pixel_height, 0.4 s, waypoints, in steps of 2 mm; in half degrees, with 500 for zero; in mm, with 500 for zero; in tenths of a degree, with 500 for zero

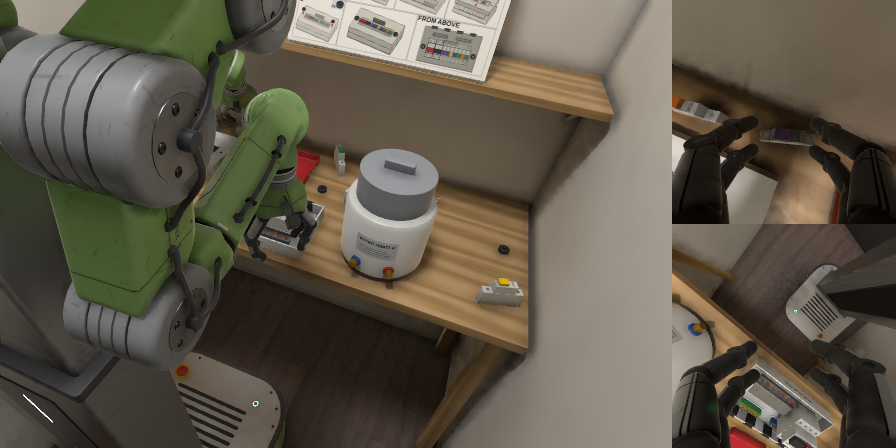R -63 525 503, 0 100 0, -91 0 -42, 58, tips 19 -37 147, 18 37 146, -18 38 147, -18 -37 146. L -222 574 1075, 2 81 58, 100 -3 0, 57, tips 18 37 146, 18 -36 147, -18 -38 147, -18 38 147. Base. Camera 1442, 6 68 73, 100 -8 0

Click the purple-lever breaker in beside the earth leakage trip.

R278242459500500500499t500500500i500500500m500500500r500500500 L249113429503504503501t500500500m500500500r500501501
